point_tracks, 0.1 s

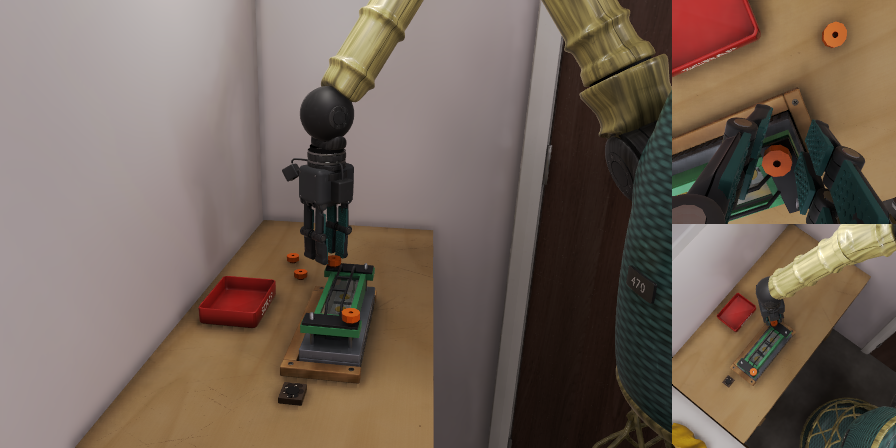R -17 41 1016, -1 94 34, 74 -22 64, 32. Camera 1364, 1 -94 -34
0: (325.5, 179.7, 0.975)
1: (313.5, 250.2, 0.999)
2: (336.2, 242.9, 1.032)

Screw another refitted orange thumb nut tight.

0: (322.5, 181.2, 0.968)
1: (316.5, 253.9, 0.985)
2: (326.7, 243.3, 1.032)
